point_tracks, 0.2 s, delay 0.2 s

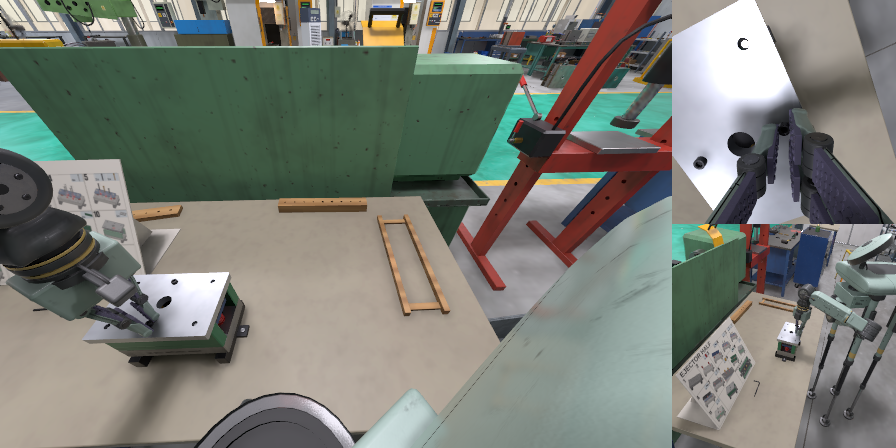R -306 148 353, 0 74 68, -39 62 -68, 8. Base. Camera 504, 0 -74 -67
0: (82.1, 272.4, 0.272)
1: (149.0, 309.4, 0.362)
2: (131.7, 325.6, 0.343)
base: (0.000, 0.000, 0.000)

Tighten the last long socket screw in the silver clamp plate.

0: (82.6, 271.6, 0.273)
1: (152.2, 307.8, 0.365)
2: (128.0, 326.0, 0.343)
